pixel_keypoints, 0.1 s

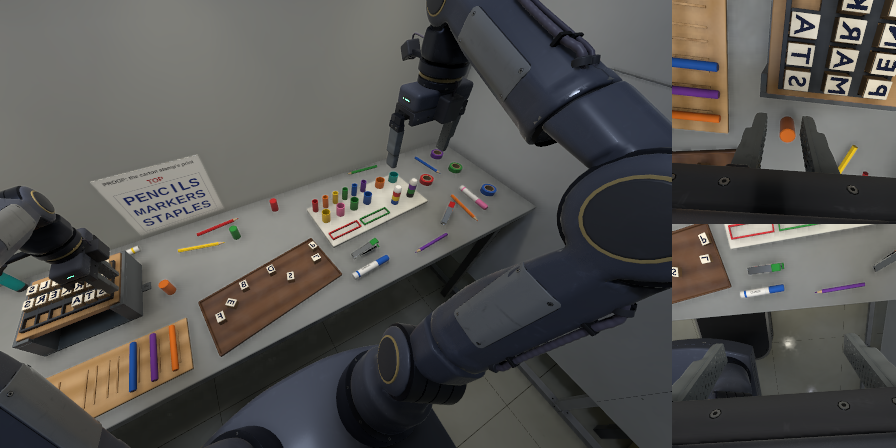R 156 -138 474, 0 65 76, 89 -35 30, 110. L -507 128 562, 0 65 76, -49 -67 57, 31. Base. Camera 648, 0 -65 -76

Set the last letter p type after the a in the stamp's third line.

R600289500553404500607378501 L269523532305557526306582528 B500500500
